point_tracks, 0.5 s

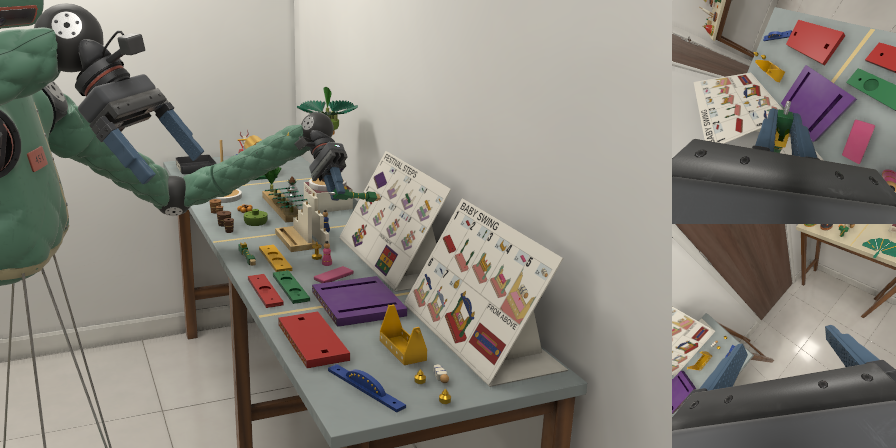R -219 -84 1060, 64 77 1, -37 32 -88, 110. L 4 -80 2046, 26 84 -48, -48 55 68, 19. Base. Camera 867, 0 -94 -33
0: (110.6, 89.1, 1.059)
1: (194.3, 148.0, 1.117)
2: (140.3, 172.4, 1.003)
10: (324.5, 154.1, 2.104)
11: (332.8, 195.9, 2.059)
12: (340.2, 187.1, 2.033)
base: (0.000, 0.000, 0.000)

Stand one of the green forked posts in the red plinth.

0: (110.7, 89.1, 1.059)
1: (194.5, 147.9, 1.117)
2: (140.5, 172.3, 1.003)
10: (319.2, 174.1, 2.023)
11: (330.5, 210.4, 1.951)
12: (336.3, 205.2, 1.944)
